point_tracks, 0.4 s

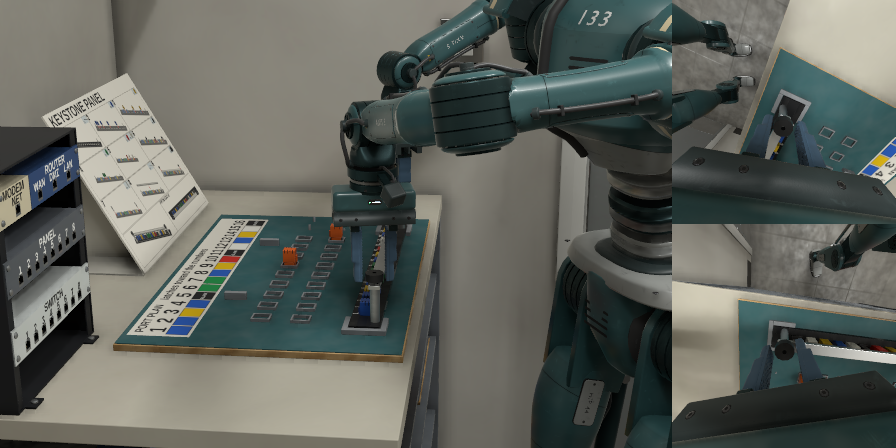R 114 -64 1932, 3 96 29, 22 28 -93, 32. L 52 66 1515, 2 96 29, -100 3 -5, 32. Base. Camera 1487, -2 -96 -30
0: (398.8, 119.9, 1.897)
1: (395.5, 183.1, 1.956)
2: (403.8, 190.5, 1.908)
10: (372.1, 186.8, 1.479)
11: (353.9, 271.1, 1.513)
12: (391.5, 269.7, 1.516)
base: (0.000, 0.000, 0.000)

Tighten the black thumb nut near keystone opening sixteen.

0: (399.5, 119.8, 1.898)
1: (401.8, 185.3, 1.941)
2: (398.1, 188.1, 1.923)
10: (371.8, 186.6, 1.480)
11: (366.2, 269.0, 1.520)
12: (378.9, 271.4, 1.510)
